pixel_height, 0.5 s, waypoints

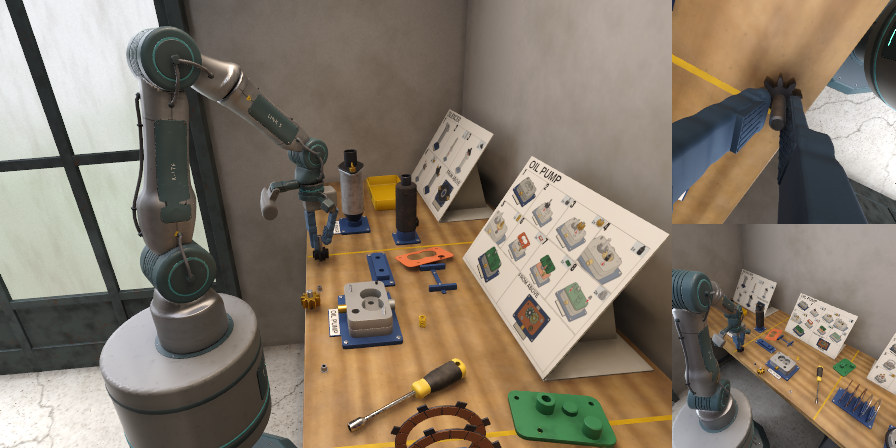R -86 515 1004, 0 100 0, -95 0 -30, 14. Base. Camera 569, -3 42 91, 100 7 0

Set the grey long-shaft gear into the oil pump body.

R316239066500500500486 B500500500
